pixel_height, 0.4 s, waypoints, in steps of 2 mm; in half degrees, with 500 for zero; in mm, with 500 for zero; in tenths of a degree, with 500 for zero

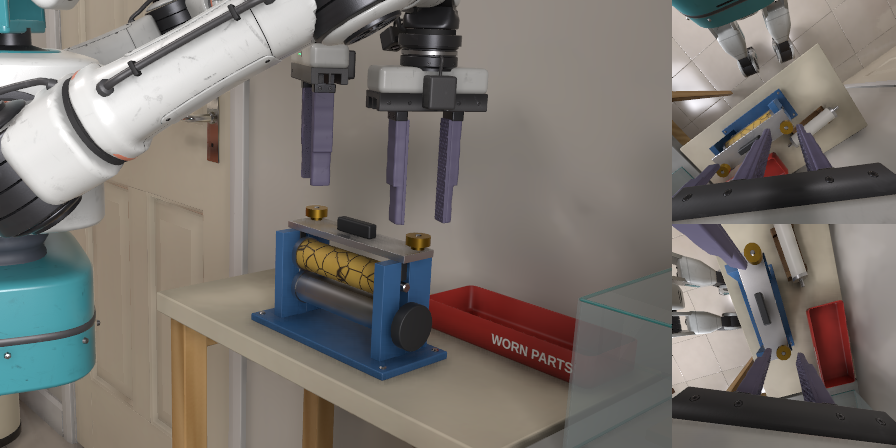R 105 202 945, 0 100 0, 96 0 29, 46. L -21 183 1078, 0 100 0, -24 0 97, 46. Base. Camera 1201, 1 23 97, 100 -3 0

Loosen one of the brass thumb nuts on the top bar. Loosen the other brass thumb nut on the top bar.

R419211499 L317185499500555500500 B500500500
